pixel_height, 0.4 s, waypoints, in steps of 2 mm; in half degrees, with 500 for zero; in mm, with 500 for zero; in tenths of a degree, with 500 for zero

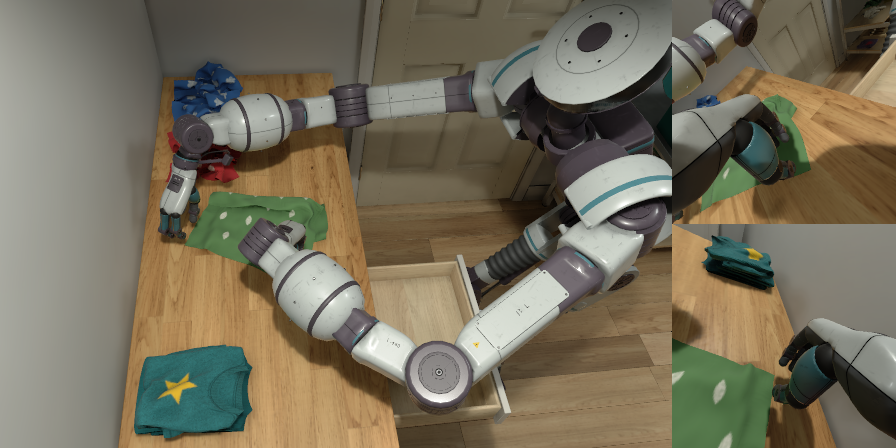R -335 1154 875, 1 100 0, -47 0 -88, 36, tips 22 30 153, 30 86 154, 6 87 154. L -51 1150 770, 0 100 0, -26 0 -97, 36, tips 22 -30 153, 30 -86 155, 6 -87 154. Base. Camera 2019, 4 79 61, 100 -5 0

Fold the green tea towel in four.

R196232410501486501499t500500500i500501500m500500500 L292266411500510501499t500500500i500500500 B500500500
